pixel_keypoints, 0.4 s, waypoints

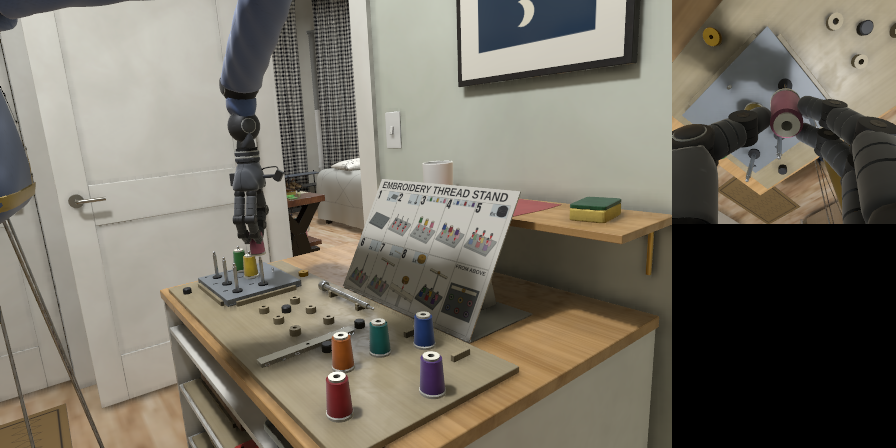R -201 23 1173, 7 98 21, -20 22 -96, 24, tips 0 -24 176, 15 23 178, -15 23 178. Camera 422, -8 -97 -21

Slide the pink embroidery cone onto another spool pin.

R416445500424514494419518506t500512496i500491497m500491497
